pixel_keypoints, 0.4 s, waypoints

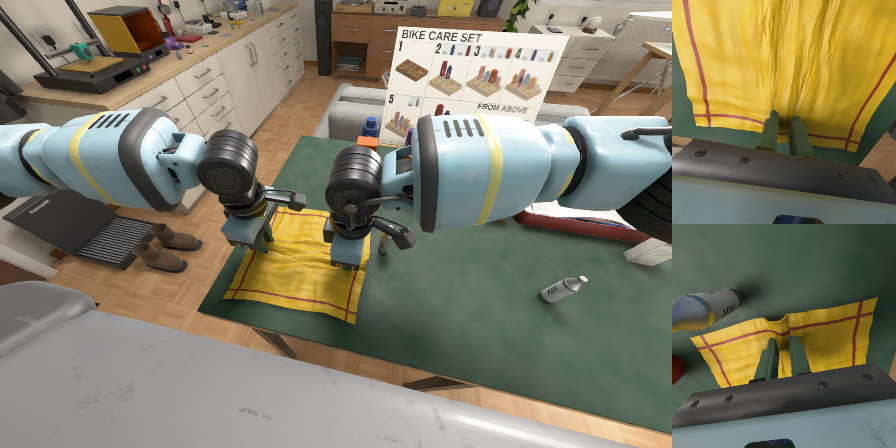R 26 75 454, 0 61 79, -21 77 -60, 15. L -149 44 478, 0 61 79, -22 77 -60, 15. Base. Head 12 52. Camera 417, 0 -62 -79

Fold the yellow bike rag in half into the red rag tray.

R515501502513545498510563506 L413474504426539506432523498 B500500500
